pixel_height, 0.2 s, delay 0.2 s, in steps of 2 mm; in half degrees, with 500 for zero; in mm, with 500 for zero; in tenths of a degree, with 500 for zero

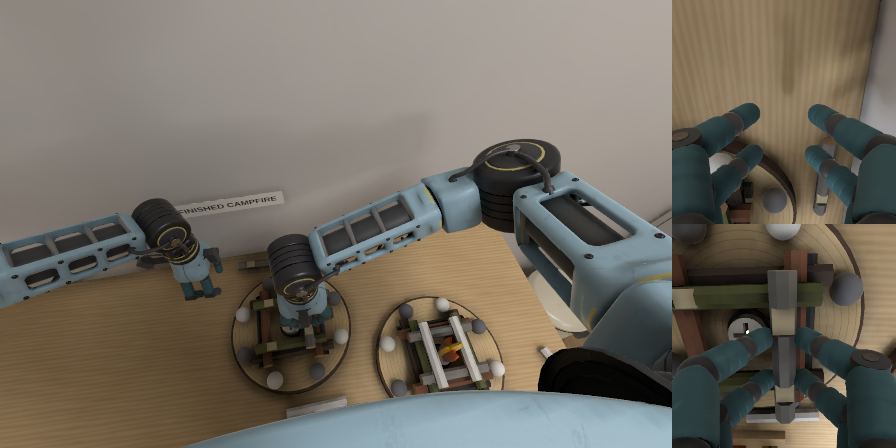R -58 611 187, 0 100 0, 99 0 16, 12, tips 19 -14 131, 19 14 131, -19 15 131, -19 -14 131. L -277 632 266, 0 100 0, -14 0 99, 35, tips 18 25 131, 19 -25 131, -19 -25 131, -19 25 131. Base. Camera 1463, 0 84 55, 100 0 0

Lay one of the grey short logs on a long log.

R306312426500500500488t500512496i500481491m500484493r500517493 L209279415500500500501t500500500i500500500m500500500r500500500 B500500500
